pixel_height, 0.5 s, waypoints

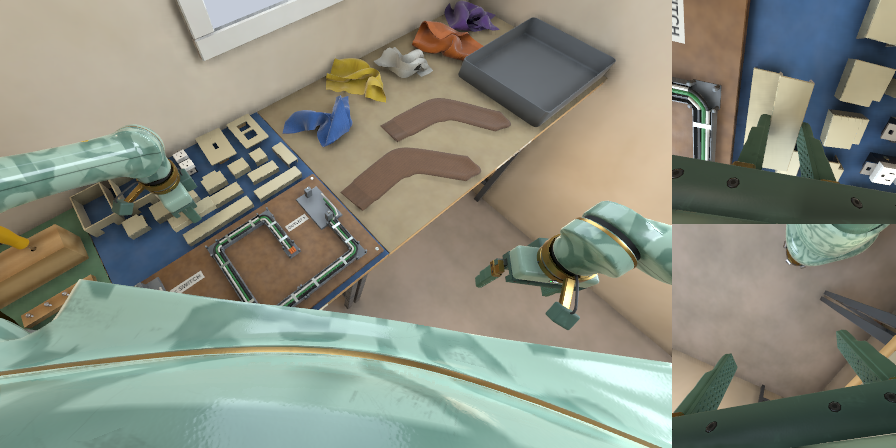R 330 531 141, 0 100 -1, -99 0 14, 110. L -336 589 330, -1 100 0, -62 -1 78, 30. Base. Camera 645, 0 89 45, 100 0 0

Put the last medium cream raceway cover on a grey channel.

R513284114 L227213057500500500490 B500500500
